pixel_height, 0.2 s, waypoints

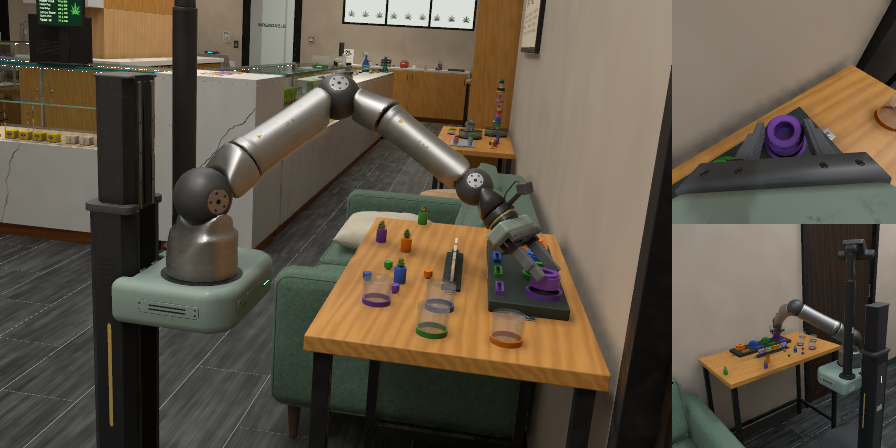R 434 413 1337, 59 61 -53, -66 0 -75, 55. Base. Camera 488, 1 25 97, 100 -6 0

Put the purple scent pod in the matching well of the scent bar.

R544275063498500497490 B500500500
